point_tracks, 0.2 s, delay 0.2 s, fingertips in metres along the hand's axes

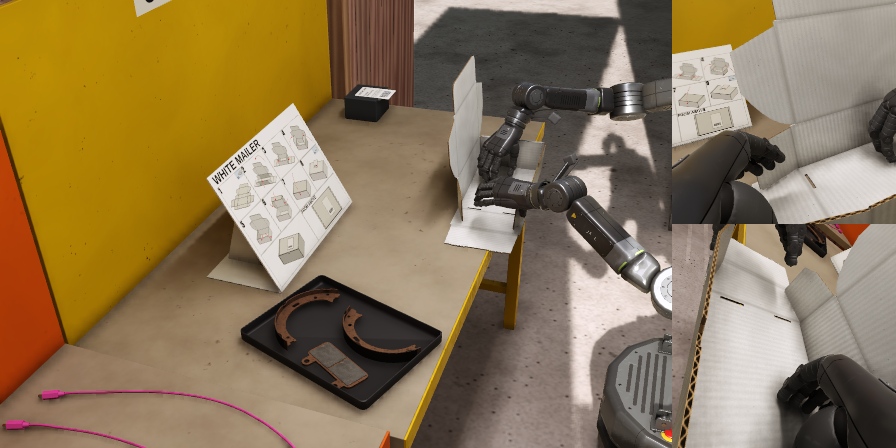R 447 -129 2073, 4 85 52, -78 36 -52, 53, tips 15 12 124, 21 80 126, 4 81 125, -13 82 122, -27 83 109. L 404 -52 1862, -4 38 93, 87 46 -15, 93, tips 14 7 124, 21 -101 125, 4 -101 125, -12 -101 122, -28 -101 104. Base. Camera 1810, -5 -85 -52
0: (504.2, 134.4, 2.011)
1: (509.8, 170.7, 2.092)
2: (491.8, 179.4, 2.054)
3 thumb: (0.015, 0.012, 0.124)
4 index: (0.021, 0.080, 0.126)
5 middle: (0.004, 0.081, 0.125)
6 ring: (-0.013, 0.082, 0.122)
7 little: (-0.027, 0.083, 0.109)
10: (514.4, 180.4, 1.751)
11: (523.1, 212.4, 1.854)
12: (480.8, 190.9, 1.871)
13 thumb: (0.014, 0.007, 0.124)
14 index: (0.021, -0.101, 0.125)
15 middle: (0.004, -0.101, 0.125)
16 ring: (-0.012, -0.101, 0.122)
17 little: (-0.028, -0.101, 0.104)
base: (0.000, 0.000, 0.000)

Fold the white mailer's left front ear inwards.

0: (503.9, 139.2, 2.018)
1: (510.7, 174.5, 2.101)
2: (491.5, 184.3, 2.061)
3 thumb: (0.016, 0.012, 0.125)
4 index: (0.021, 0.086, 0.126)
5 middle: (0.004, 0.083, 0.125)
6 ring: (-0.013, 0.083, 0.122)
7 little: (-0.027, 0.084, 0.109)
10: (491.1, 180.7, 1.794)
11: (510.6, 200.2, 1.899)
12: (467.2, 186.2, 1.922)
13 thumb: (0.015, 0.006, 0.125)
14 index: (0.021, -0.100, 0.125)
